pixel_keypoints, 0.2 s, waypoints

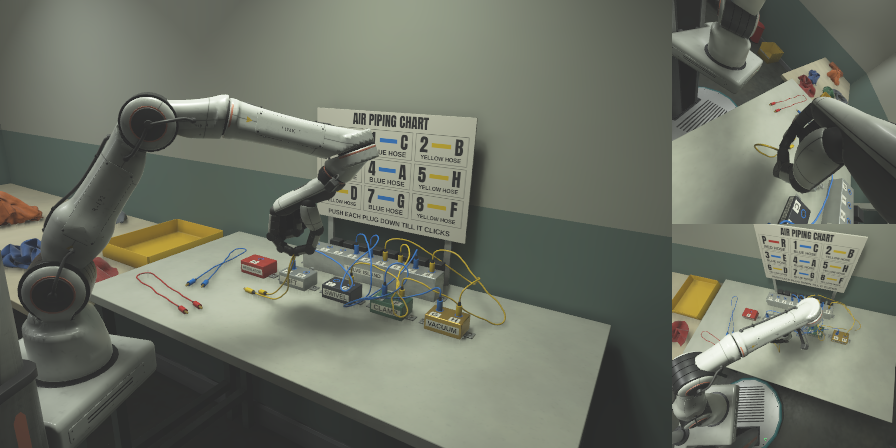R -97 73 1159, -2 94 33, -95 -12 29, 0, tips 26 57 155, 27 73 158, 10 64 89, -14 61 79, -31 59 72. Base. Camera 596, 1 -95 -30

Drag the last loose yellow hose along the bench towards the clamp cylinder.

R474510488480585484469583484t501511494i502489493m500500500r500500500l501500500 B500500500
